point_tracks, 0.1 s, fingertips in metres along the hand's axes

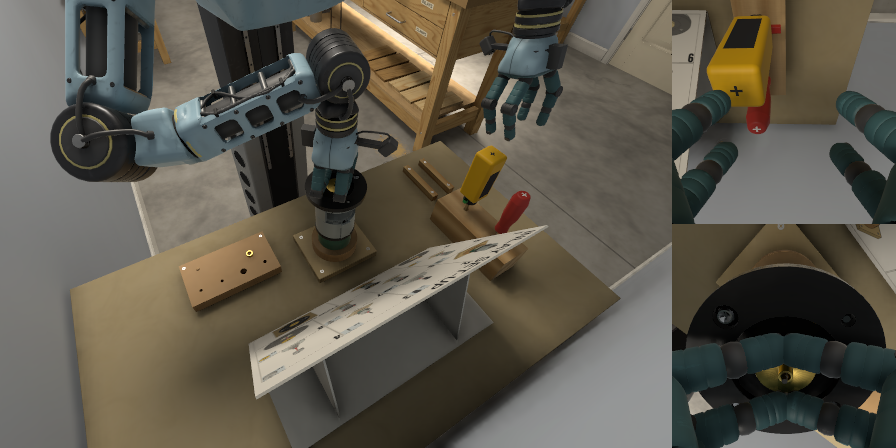R -1 -61 589, -1 60 80, -24 78 -59, 0, tips 19 -5 106, 19 5 106, -19 6 106, -19 -3 106. L 310 -174 573, 13 78 61, 86 -39 32, 61, tips 18 38 131, 19 -39 131, -19 -38 131, -19 39 131. Base. Camera 1442, 2 -60 -80
0: (335.4, 132.4, 0.493)
1: (335.8, 184.1, 0.595)
2: (333.1, 192.2, 0.583)
3 thumb: (0.019, -0.005, 0.106)
4 index: (0.019, 0.005, 0.106)
5 middle: (-0.019, 0.006, 0.106)
6 ring: (-0.019, -0.003, 0.106)
10: (531.6, 43.2, 0.500)
11: (531.9, 114.3, 0.585)
12: (499.2, 128.2, 0.560)
13 thumb: (0.018, 0.038, 0.131)
14 index: (0.019, -0.039, 0.131)
15 middle: (-0.019, -0.038, 0.131)
16 ring: (-0.019, 0.039, 0.131)
base: (0.000, 0.000, 0.000)

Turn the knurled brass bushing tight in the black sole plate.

0: (335.4, 138.3, 0.501)
1: (338.1, 189.7, 0.601)
2: (329.5, 194.9, 0.593)
3 thumb: (0.019, 0.004, 0.101)
4 index: (0.019, -0.008, 0.096)
5 middle: (-0.019, -0.007, 0.097)
6 ring: (-0.019, 0.008, 0.096)
10: (531.9, 43.9, 0.499)
11: (532.1, 114.9, 0.585)
12: (499.7, 128.8, 0.559)
15 middle: (-0.019, -0.039, 0.131)
16 ring: (-0.019, 0.038, 0.131)
